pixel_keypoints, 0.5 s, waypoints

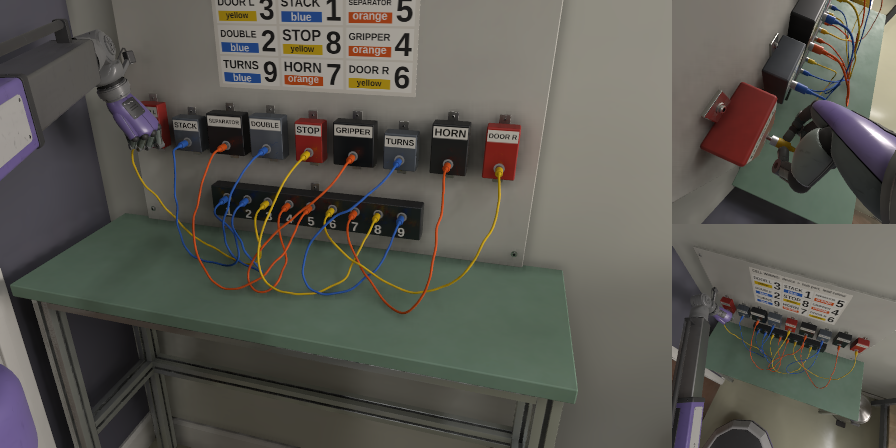R -431 -174 1217, -30 56 77, 84 53 -6, 0, tips 17 36 105, 19 58 103, 7 33 70, -8 29 64, -17 31 56. Base. Camera 1367, -1 -91 -42

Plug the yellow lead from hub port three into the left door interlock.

R311322509306376508314383508t504518488i504485489m500500500r500500498l501500500 B500500500
